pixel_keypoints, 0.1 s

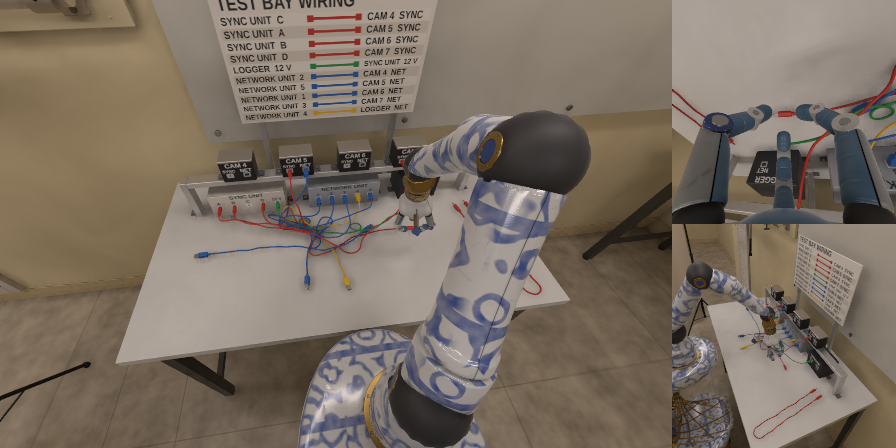R 227 2 817, 16 52 84, -78 -45 43, 33, tips 0 -24 147, 21 12 147, -21 12 147. Base. Head -8 50. Camera 1524, 0 -64 -77

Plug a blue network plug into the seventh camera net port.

R578467504584509501566494506t500500500i500500500m500500500 B500500500
